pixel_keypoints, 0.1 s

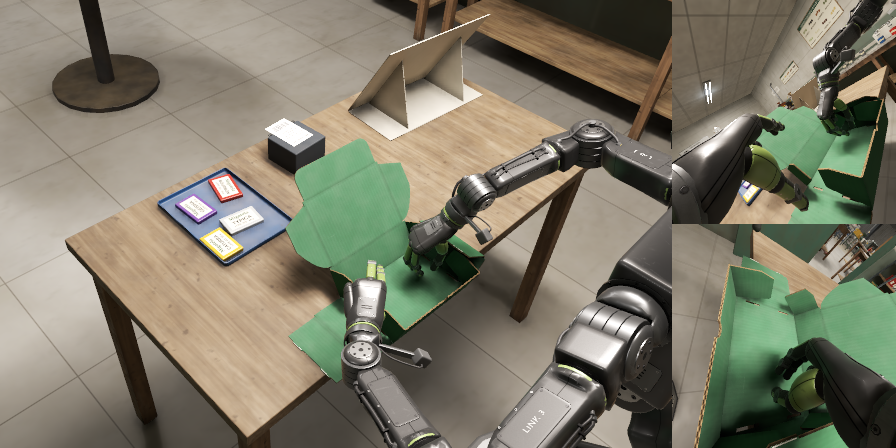R 206 100 1470, 4 70 71, -98 18 -11, 17, tips 16 30 124, 24 62 125, 6 62 125, -9 41 66, -21 39 60. L 71 145 1257, 2 7 100, -11 99 -7, 96, tips 15 13 123, 24 -106 124, 6 -107 125, -10 -40 66, -21 -39 59. Base. Camera 1921, 5 -72 -69

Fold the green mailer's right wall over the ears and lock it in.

R594497486596551486585554487t500505499i499497499m500498500r500500499l499500499 L536605510533640512541554506t500500500i500500500m500500500r500500500l501500500 B500500500
